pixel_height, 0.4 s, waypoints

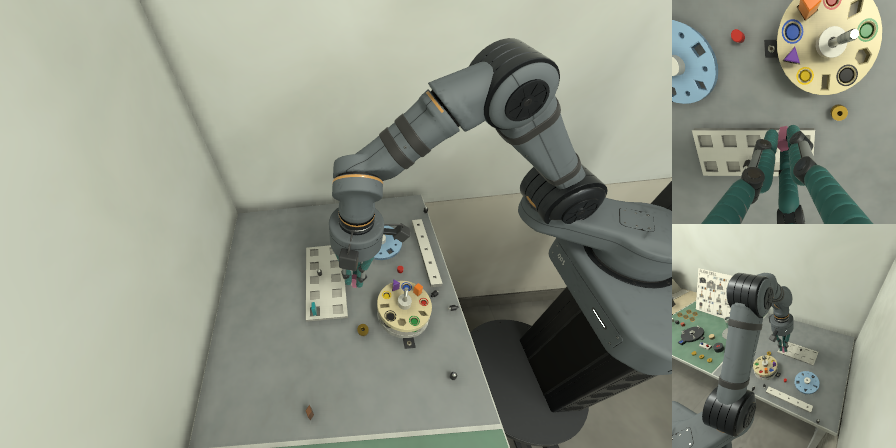R -12 620 386, -6 100 2, 71 6 -71, 14. Base. Camera 711, -7 74 67, 100 9 0

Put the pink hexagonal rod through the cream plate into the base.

R386303093498500497495 B500500500
